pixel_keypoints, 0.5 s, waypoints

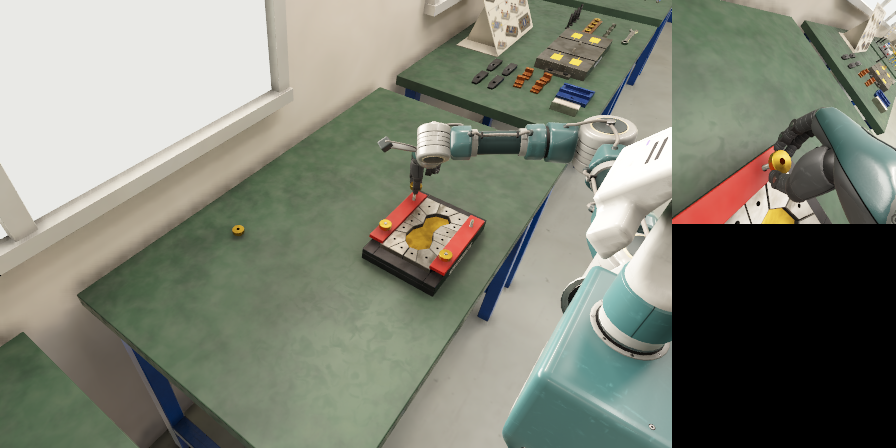R 203 -100 1197, -1 73 69, 15 -68 72, 22, tips 15 29 124, 24 65 125, 6 66 125, -10 43 56, -22 42 51. Base. Camera 1696, 2 -72 -69

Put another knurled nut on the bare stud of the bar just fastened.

R584388508577452512578442503t503525491i499487496m500487495r500500500l501499501 B500500500
